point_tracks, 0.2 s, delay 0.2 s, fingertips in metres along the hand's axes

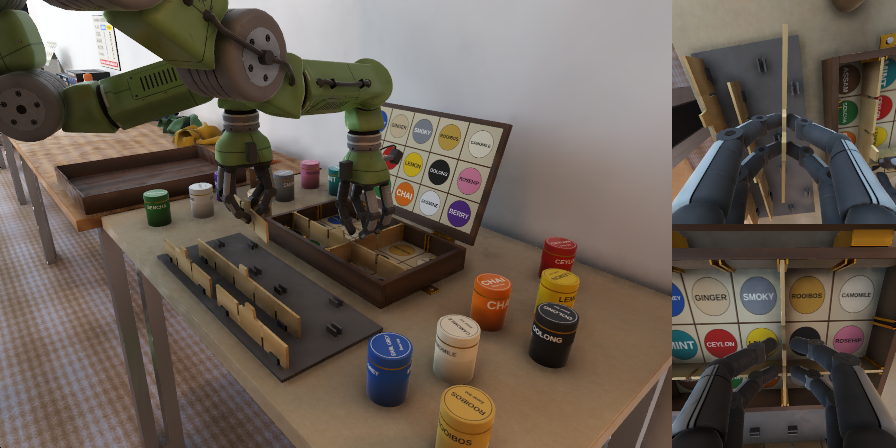R 53 6 871, 2 93 38, 64 27 -72, 14, tips 18 -15 147, 18 15 146, -18 15 147, -18 -15 147. L -158 -22 838, -1 92 39, 87 -19 45, 0, tips 18 7 146, 18 -7 146, -18 -7 146, -18 7 146. Base. Camera 1189, 1 -92 -39
0: (363.3, 163.9, 0.826)
1: (357.3, 223.8, 0.883)
2: (369.6, 228.9, 0.859)
3 thumb: (0.018, -0.015, 0.147)
4 index: (0.018, 0.015, 0.146)
5 middle: (-0.018, 0.015, 0.147)
6 ring: (-0.018, -0.015, 0.147)
10: (242.2, 145.4, 0.790)
11: (252.3, 210.1, 0.842)
12: (241.6, 212.0, 0.833)
13 thumb: (0.018, 0.007, 0.146)
14 index: (0.018, -0.007, 0.146)
15 middle: (-0.018, -0.007, 0.146)
16 ring: (-0.018, 0.007, 0.146)
base: (0.000, 0.000, 0.000)

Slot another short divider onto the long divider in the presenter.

0: (352.6, 154.2, 0.786)
1: (347.5, 217.0, 0.846)
2: (358.0, 223.7, 0.815)
3 thumb: (0.018, -0.016, 0.147)
4 index: (0.018, 0.016, 0.146)
5 middle: (-0.018, 0.017, 0.147)
6 ring: (-0.018, -0.017, 0.147)
10: (251.1, 144.9, 0.795)
11: (260.8, 209.3, 0.846)
12: (249.8, 210.7, 0.840)
13 thumb: (0.018, -0.010, 0.137)
14 index: (0.018, 0.017, 0.133)
15 middle: (-0.018, 0.016, 0.134)
16 ring: (-0.018, -0.015, 0.134)
